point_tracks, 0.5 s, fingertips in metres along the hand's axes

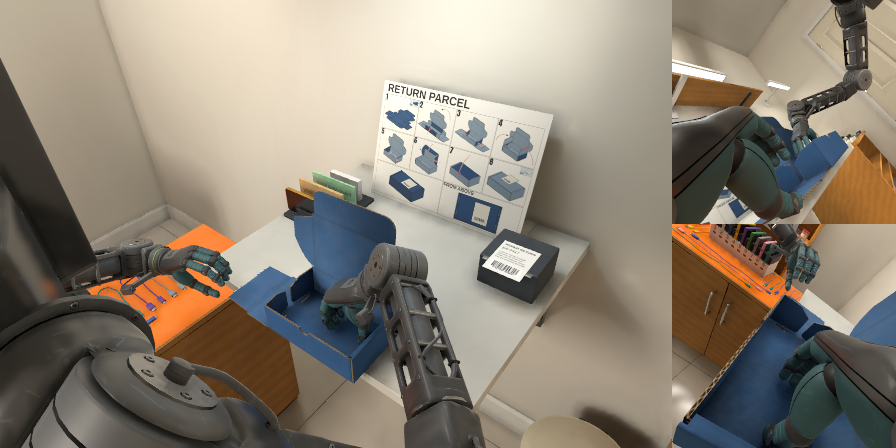R 20 200 888, 8 81 58, -76 -33 56, 56, tips 15 11 124, 21 82 126, 4 83 125, -13 83 122. L -250 131 997, 83 55 2, -41 58 71, 40, tips 15 -20 124, 21 -75 125, 4 -75 125, -12 -76 121. Base. Camera 1525, -8 -81 -58
0: (341.0, 282.6, 0.818)
1: (361.6, 339.3, 0.866)
2: (330.2, 320.8, 0.909)
3 thumb: (0.015, 0.011, 0.124)
4 index: (0.021, 0.082, 0.126)
5 middle: (0.004, 0.083, 0.125)
6 ring: (-0.013, 0.083, 0.122)
10: (168.2, 253.9, 0.995)
11: (212.9, 292.2, 1.019)
12: (219.5, 278.2, 0.976)
13 thumb: (0.015, -0.020, 0.124)
14 index: (0.021, -0.075, 0.125)
15 middle: (0.004, -0.075, 0.125)
16 ring: (-0.012, -0.076, 0.121)
base: (0.000, 0.000, 0.000)

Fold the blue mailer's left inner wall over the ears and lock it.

0: (342.5, 293.4, 0.834)
1: (363.0, 348.5, 0.882)
2: (331.7, 329.6, 0.925)
4 index: (0.020, 0.084, 0.125)
6 ring: (-0.013, 0.084, 0.122)
10: (160.0, 285.0, 1.026)
11: (211.4, 310.9, 1.036)
12: (211.7, 292.2, 0.997)
13 thumb: (0.015, -0.019, 0.124)
